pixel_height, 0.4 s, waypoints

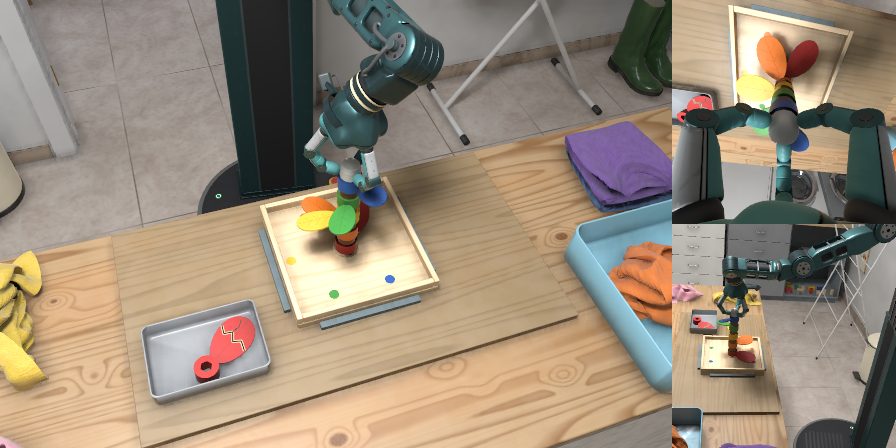R 42 735 683, 0 100 0, 100 0 -4, 32, tips 0 -25 136, 21 12 135, -21 12 136. Camera 966, 2 78 62, 100 -3 0

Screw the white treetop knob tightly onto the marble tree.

R350173230500405500499t500500499i500500500m500501500
